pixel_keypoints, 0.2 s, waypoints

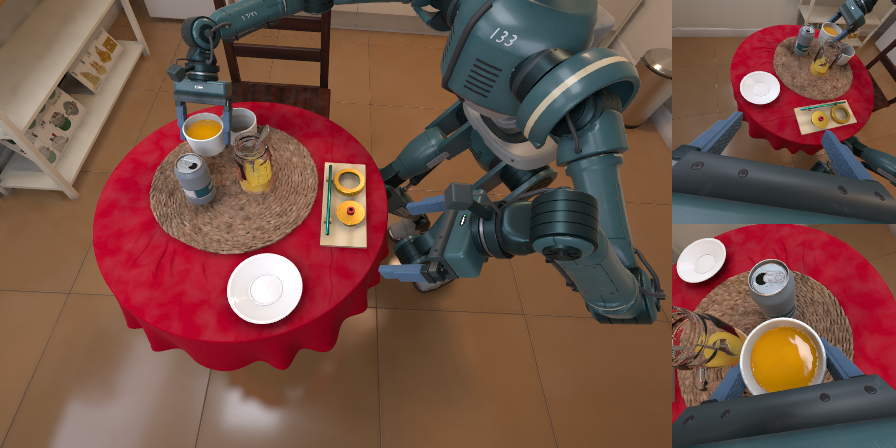R -296 -199 817, -9 91 39, -99 -10 1, 87. L 100 21 533, -68 10 73, 42 -76 50, 110. Base. Camera 706, 5 -52 -85

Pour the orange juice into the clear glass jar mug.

R370264459397355465354353459 L644510500 B500500500
